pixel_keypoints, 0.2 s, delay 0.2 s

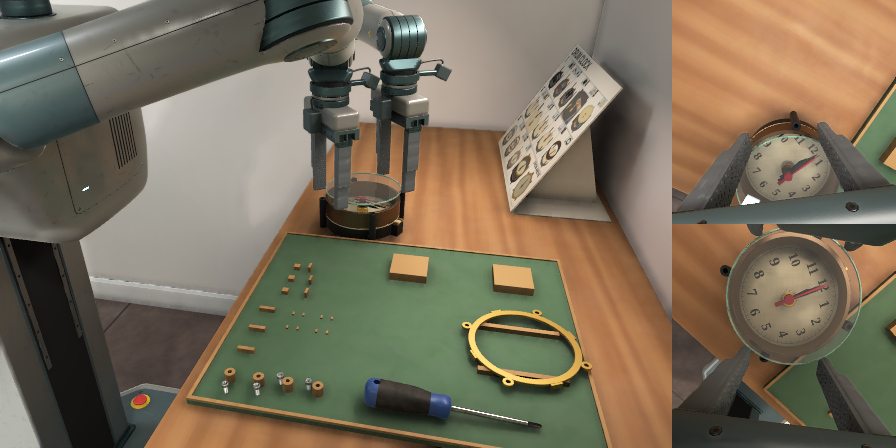R -11 -58 989, -1 88 47, 44 43 -79, 81. L 115 -92 1041, 1 88 48, 44 42 -79, 81. Base. Camera 508, 0 -88 -48

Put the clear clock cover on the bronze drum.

R493363507484441505505469510 L558343506569446508543420503 B500500500
